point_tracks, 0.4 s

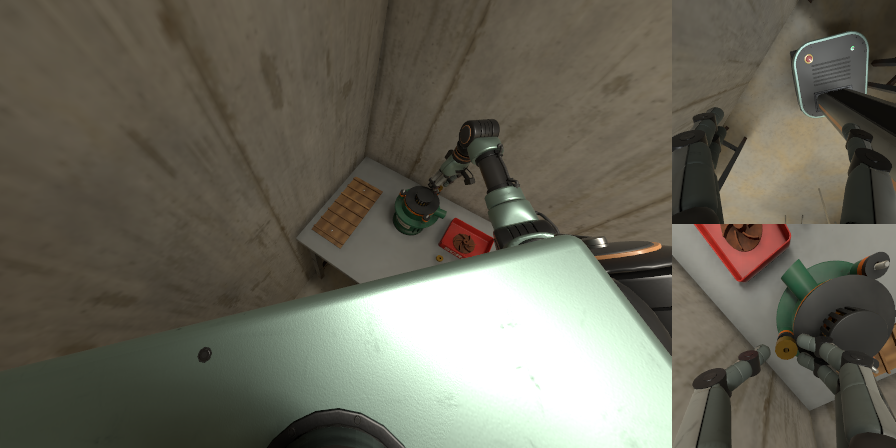R 376 -138 804, 0 43 90, -92 35 -17, 29, tips 0 -24 146, 12 22 147, -12 22 147. L -272 450 686, 0 44 90, 100 4 -2, 126, tips 0 75 146, 12 -74 147, -12 -74 147. Base. Camera 867, 0 -44 -90
0: (456.2, 162.0, 0.695)
1: (445.7, 182.4, 0.808)
2: (434.1, 186.8, 0.799)
3: (0.000, -0.024, 0.146)
4: (0.012, 0.022, 0.147)
5: (-0.012, 0.022, 0.147)
10: (229.5, 377.4, 0.578)
11: (269.8, 371.3, 0.684)
12: (222.4, 369.1, 0.687)
13: (0.000, 0.075, 0.146)
14: (0.012, -0.074, 0.147)
15: (-0.012, -0.074, 0.147)
base: (0.000, 0.000, 0.000)

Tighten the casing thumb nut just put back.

0: (455.3, 162.6, 0.700)
1: (439.7, 179.8, 0.819)
2: (438.4, 190.5, 0.798)
4: (0.012, 0.022, 0.146)
10: (229.4, 377.5, 0.578)
11: (269.7, 371.4, 0.684)
12: (222.3, 369.1, 0.687)
13: (0.000, 0.075, 0.145)
